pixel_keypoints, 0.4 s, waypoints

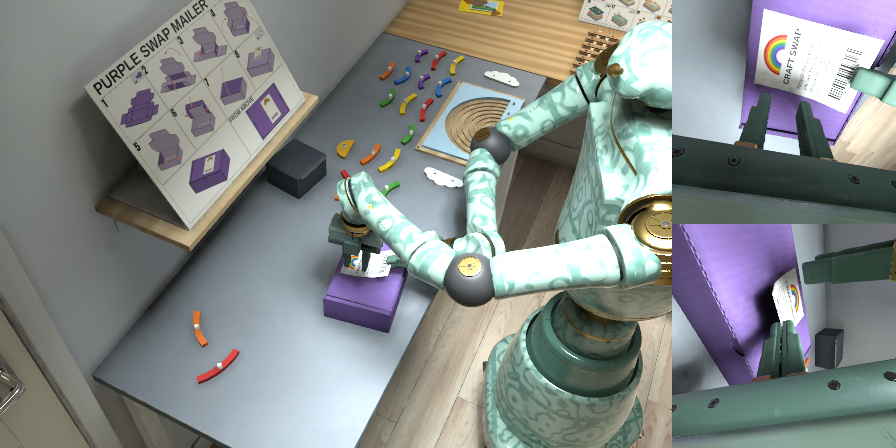R 126 82 1499, -82 14 55, -48 -69 -54, 0. L 44 84 1474, 0 67 74, 95 23 -21, 28. Base. Camera 1272, -1 -67 -74

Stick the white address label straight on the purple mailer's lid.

R606553507559565505556559508 L524507536534564534514556534 B500500500
